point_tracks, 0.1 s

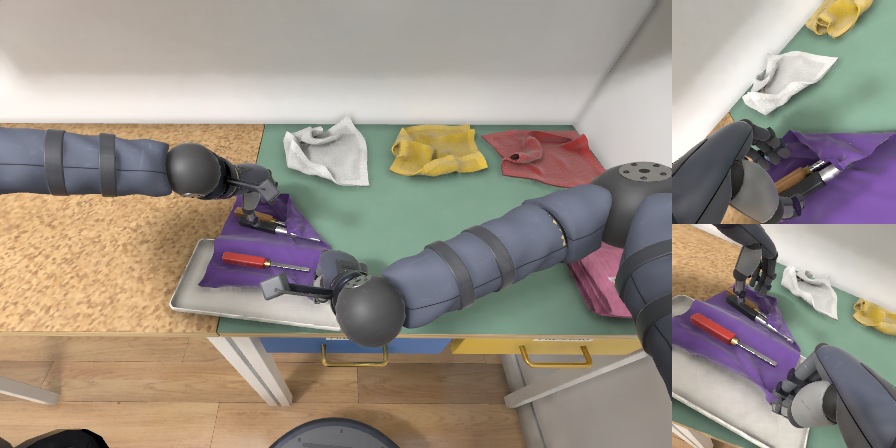R -31 117 551, -30 57 76, 6 -78 62, 0, tips 14 40 125, 21 50 125, 4 48 126, -13 47 122, -28 49 109. L -147 -29 651, 0 61 79, -31 76 -58, 46, tips 15 -16 124, 21 -77 125, 4 -77 125, -13 -77 122, -27 -80 110. Base. Head 5 52. Camera 1347, 0 -62 -79
0: (338.9, 257.2, 0.460)
1: (316.4, 297.6, 0.545)
2: (317.5, 286.8, 0.558)
3: (0.014, 0.040, 0.125)
4: (0.021, 0.050, 0.125)
5: (0.004, 0.048, 0.126)
6: (-0.013, 0.047, 0.122)
7: (-0.028, 0.049, 0.109)
10: (248.8, 163.5, 0.556)
11: (254.1, 221.0, 0.632)
12: (268.6, 196.9, 0.670)
13: (0.015, -0.016, 0.124)
14: (0.021, -0.077, 0.125)
15: (0.004, -0.077, 0.125)
16: (-0.013, -0.077, 0.122)
17: (-0.027, -0.080, 0.110)
base: (0.000, 0.000, 0.000)
head: (0.086, 0.906)

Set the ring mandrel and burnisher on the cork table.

3: (0.017, 0.063, 0.116)
4: (0.019, 0.038, 0.121)
5: (0.005, 0.041, 0.122)
6: (-0.013, 0.048, 0.122)
10: (249.9, 170.3, 0.568)
11: (255.0, 226.0, 0.644)
12: (269.3, 202.0, 0.682)
15: (0.004, -0.078, 0.125)
